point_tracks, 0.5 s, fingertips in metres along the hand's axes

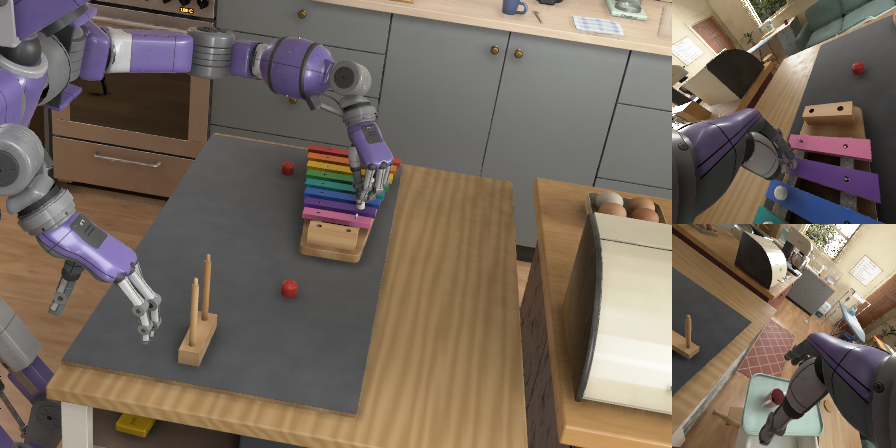R -280 109 1142, -12 87 48, 98 17 -7, 96, tips 15 -12 123, 21 106 124, 4 106 125, -13 107 122. L 50 -55 1813, -12 87 47, -56 -45 70, 0, tips 15 -42 123, 24 -54 125, 6 -49 124, -10 -41 62. Base. Camera 1767, 12 -87 -48
0: (103.0, 227.2, 1.085)
1: (56.6, 305.3, 1.146)
2: (149.6, 322.3, 1.138)
3 thumb: (0.015, -0.012, 0.123)
4 index: (0.021, 0.106, 0.124)
5 middle: (0.004, 0.106, 0.125)
6 ring: (-0.013, 0.107, 0.122)
10: (369.4, 137.0, 1.756)
11: (357.9, 192.2, 1.820)
12: (363.9, 196.7, 1.806)
13 thumb: (0.015, -0.042, 0.123)
14 index: (0.024, -0.054, 0.125)
15 middle: (0.006, -0.049, 0.124)
16 ring: (-0.010, -0.041, 0.062)
base: (0.000, 0.000, 0.000)

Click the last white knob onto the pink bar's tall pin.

0: (103.0, 226.6, 1.085)
1: (56.6, 304.9, 1.146)
2: (149.7, 321.8, 1.138)
10: (343.9, 134.5, 1.690)
11: (329.6, 190.5, 1.757)
12: (342.1, 197.8, 1.737)
13 thumb: (0.015, -0.031, 0.124)
14 index: (0.024, -0.064, 0.126)
15 middle: (0.006, -0.063, 0.125)
16 ring: (-0.010, -0.040, 0.065)
